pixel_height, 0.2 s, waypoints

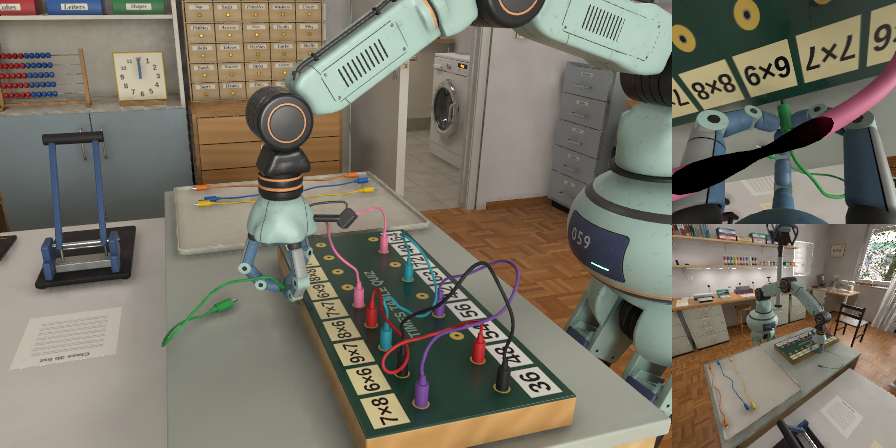R -75 390 721, -1 100 0, -50 0 -86, 11, tips 0 -14 132, 14 8 133, -10 4 130. Base. Camera 436, 0 37 93, 100 0 0

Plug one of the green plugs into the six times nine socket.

R288288050500500500489t500502498i492496495m505499498
